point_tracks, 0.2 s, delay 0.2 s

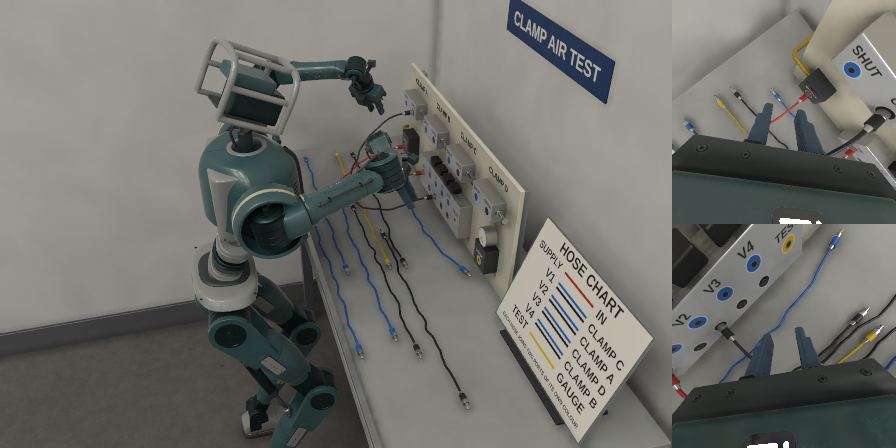R 228 -68 2009, 50 79 35, -33 55 -77, 32. L 134 -383 2245, 35 46 81, 78 34 -53, 32. Base. Camera 1228, -4 -82 -58
0: (392.2, 167.4, 1.967)
1: (413.3, 195.8, 2.029)
2: (409.0, 204.9, 1.989)
10: (363.9, 85.7, 2.148)
11: (381.5, 110.3, 2.232)
12: (369.0, 106.5, 2.259)
base: (0.000, 0.000, 0.000)

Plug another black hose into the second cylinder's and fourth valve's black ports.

0: (391.1, 173.6, 1.956)
1: (412.6, 204.9, 2.005)
2: (404.1, 213.3, 1.970)
10: (361.1, 92.6, 2.184)
11: (374.8, 114.5, 2.281)
12: (360.4, 112.5, 2.297)
